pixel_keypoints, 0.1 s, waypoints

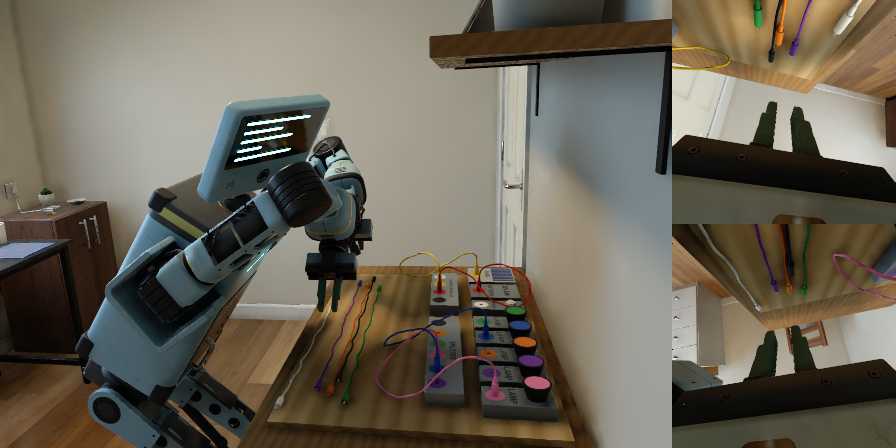R -18 177 1210, -9 84 -54, 98 -1 -18, 19. L 60 62 1631, 16 47 87, -98 1 18, 19. Base. Camera 631, -6 -97 -25

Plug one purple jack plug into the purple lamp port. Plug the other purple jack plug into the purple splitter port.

R496548500 L514502500 B496481500
